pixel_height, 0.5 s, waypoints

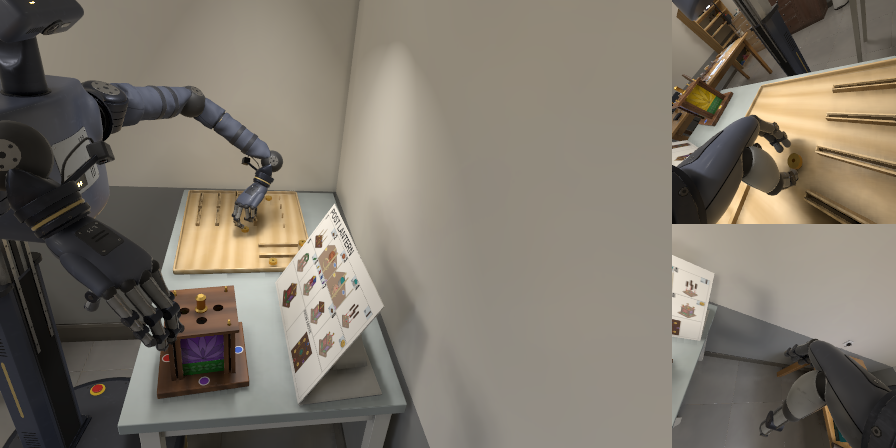R -211 400 417, 0 100 0, 96 0 -27, 96, tips 15 -12 123, 21 106 124, 4 106 125, -13 107 122, -28 104 102. L -223 771 1294, -1 100 0, 57 0 83, 34, tips 15 -22 125, 24 -71 125, 6 -71 125, -10 -40 66, -21 -39 60. Base. Camera 817, 6 50 86, 99 -11 0

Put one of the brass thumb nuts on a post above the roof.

R132314417t500500500 L244226023501499500493t500495499i500502500m500502500r500500500l500500500 B500500500
